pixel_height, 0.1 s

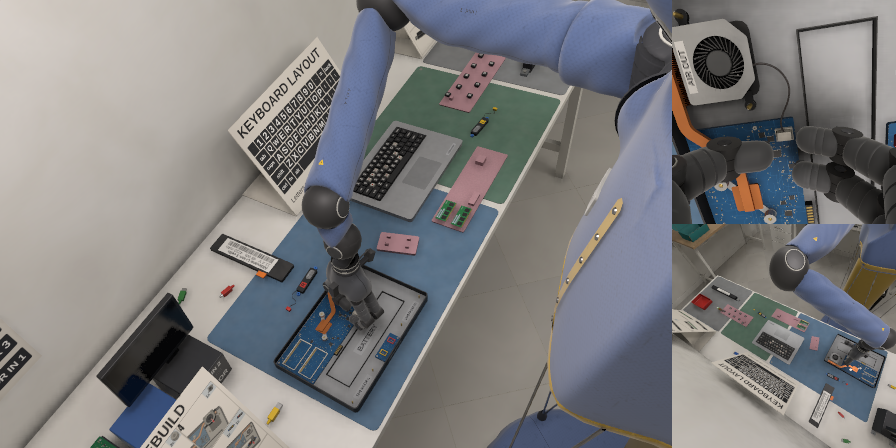R -137 1208 731, -4 100 -4, 71 1 -71, 16, tips 0 -20 158, 15 19 160, -15 18 160. Base. Camera 1239, -11 77 63, 99 14 0

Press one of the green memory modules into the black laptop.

R352311037500500500499t500500500i500500500m500500500 B500500500
